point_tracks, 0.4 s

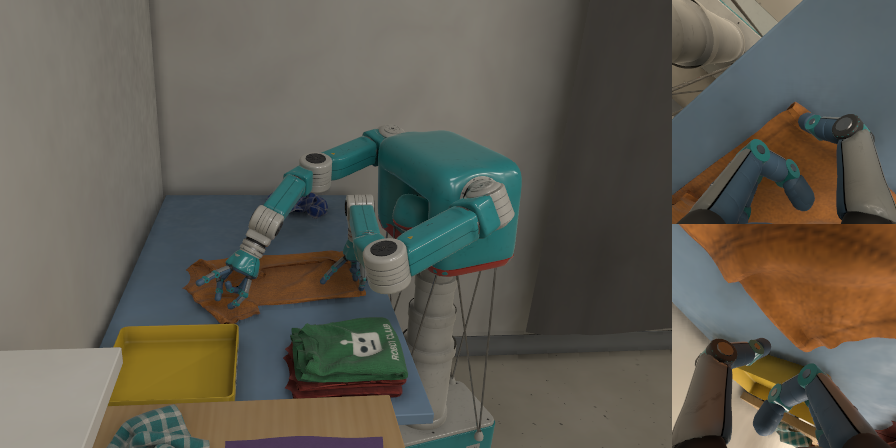R -268 185 1439, -45 88 -12, 72 28 -64, 36, tips 0 -25 123, -17 0 79, 0 25 123, -98 0 106. L 60 156 1604, 0 92 38, 25 37 -90, 40, tips 0 27 123, -17 0 79, 0 -26 123, -98 0 106. Base. Camera 786, 4 -92 -38
0: (247.6, 255.2, 1.454)
1: (217.4, 295.2, 1.457)
2: (231.3, 303.7, 1.421)
3: (0.000, -0.025, 0.123)
4: (-0.017, 0.000, 0.079)
5: (0.000, 0.025, 0.123)
6: (-0.098, 0.000, 0.106)
10: (358.1, 240.1, 1.558)
11: (360.5, 285.9, 1.577)
12: (354.3, 275.8, 1.631)
13: (0.000, 0.027, 0.123)
14: (-0.017, 0.000, 0.079)
15: (0.000, -0.026, 0.123)
16: (-0.098, 0.000, 0.106)
base: (0.000, 0.000, 0.000)

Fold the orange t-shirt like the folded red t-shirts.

0: (245.5, 262.2, 1.468)
1: (215.6, 302.5, 1.465)
2: (230.7, 310.5, 1.431)
3: (0.000, -0.026, 0.123)
4: (-0.017, 0.000, 0.080)
5: (0.000, 0.025, 0.124)
10: (357.8, 243.3, 1.561)
11: (360.3, 289.0, 1.580)
12: (354.1, 278.8, 1.634)
